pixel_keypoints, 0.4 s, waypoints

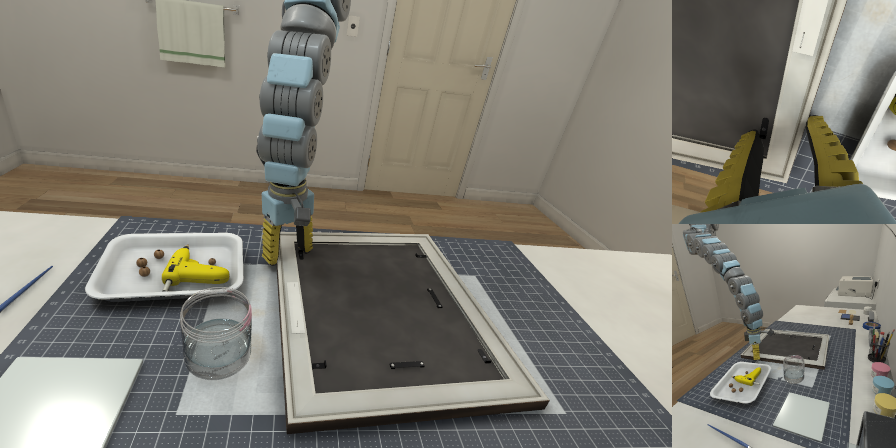R -94 58 728, -7 85 52, -79 27 -54, 56. Base. Camera 436, 12 -87 -48

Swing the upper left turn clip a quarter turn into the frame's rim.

R455462505472533508434553501 B500500500
